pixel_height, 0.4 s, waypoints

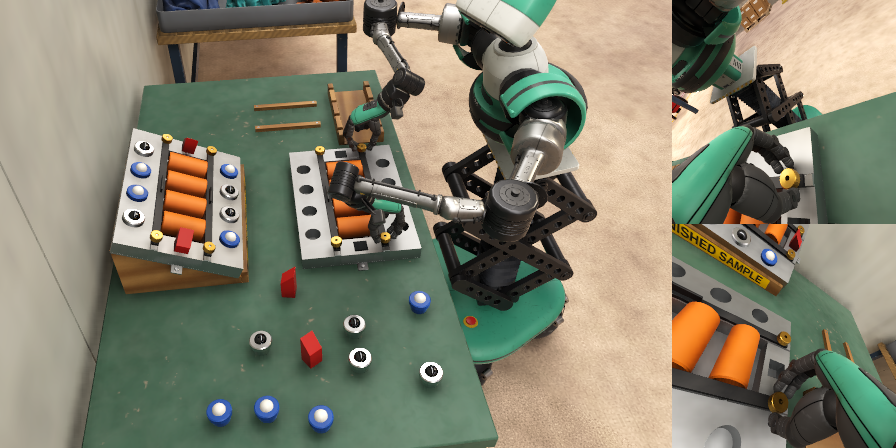R 69 1006 1336, -1 100 0, -99 -1 15, 24, tips 15 28 124, 25 67 126, 6 67 125, -10 42 56, -22 41 51. L 108 1005 998, -1 100 0, -85 -1 -52, 24, tips 15 -29 124, 24 -67 125, 6 -69 124, -10 -41 57, -22 -41 52. Base. Camera 1061, 0 70 72, 100 0 0

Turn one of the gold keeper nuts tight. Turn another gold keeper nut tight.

R361144055500475499503t500499500i499501500m500501500r500498506l500498505 L384234056500475500500t500502500i500500500m500502500r500500501l501500501 B500500500
